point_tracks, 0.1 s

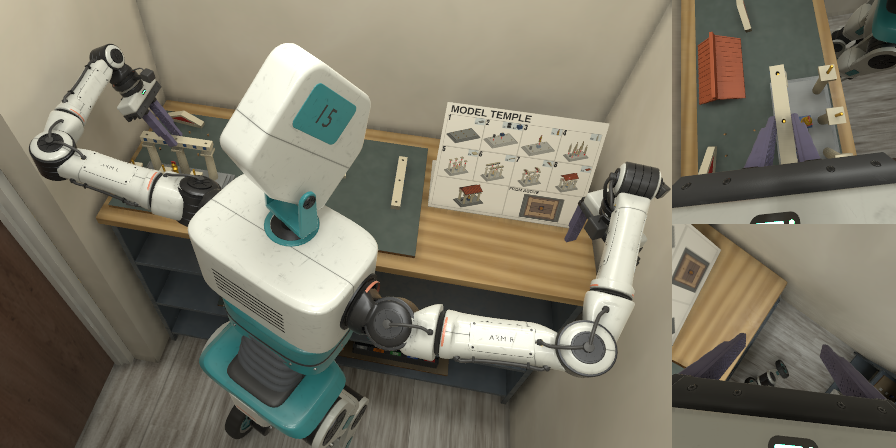R 532 81 1099, 7 59 81, 26 77 -59, 128. L -443 -236 1427, 41 62 67, -19 78 -60, 26. Base. Camera 2030, 2 -61 -79
0: (607.5, 228.3, 1.002)
1: (569.5, 233.9, 1.142)
2: (607.5, 291.1, 1.056)
10: (144.1, 102.7, 1.346)
11: (169.8, 142.3, 1.413)
12: (176.1, 131.0, 1.440)
base: (0.000, 0.000, 0.000)

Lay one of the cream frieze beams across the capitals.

0: (607.5, 228.4, 1.002)
1: (569.6, 234.0, 1.142)
2: (607.5, 291.2, 1.056)
10: (144.6, 104.2, 1.350)
11: (171.0, 142.2, 1.420)
12: (175.7, 133.7, 1.441)
